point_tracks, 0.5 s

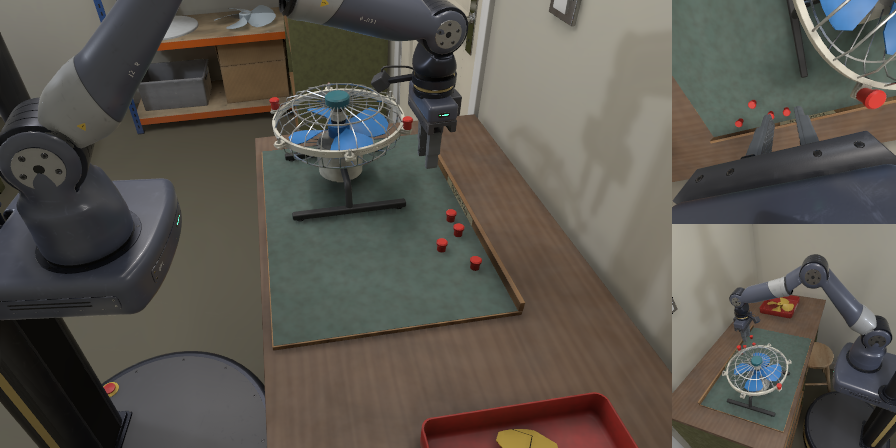R 161 -122 894, 4 77 64, -18 -63 76, 31. Base. Camera 1465, -4 -77 -64
0: (431.9, 90.3, 0.817)
1: (431.4, 161.8, 0.874)
2: (422.1, 146.5, 0.913)
base: (0.000, 0.000, 0.000)

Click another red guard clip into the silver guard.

0: (444.7, 150.5, 0.818)
1: (447.9, 216.6, 0.877)
2: (429.0, 201.6, 0.912)
